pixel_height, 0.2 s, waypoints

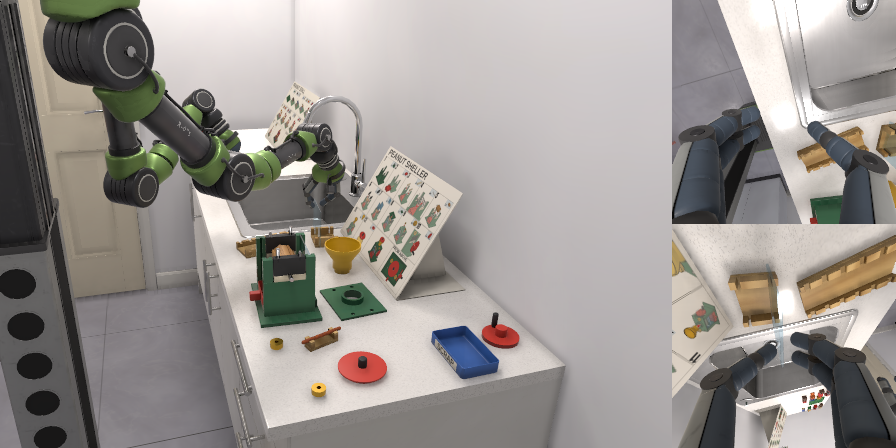R -36 580 1516, -25 90 36, -95 -16 -27, 15, tips 0 -17 145, 12 16 147, -12 15 146. L -313 559 1621, 0 100 0, 100 0 -3, 52, tips 0 35 145, 12 -34 147, -12 -34 147. Base. Camera 709, 1 39 92, 100 -3 0

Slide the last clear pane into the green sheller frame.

R317207108500500500501t500500500i500500500m500500500 L226179150500500500499t500499500i500499500m500499500 B500500500
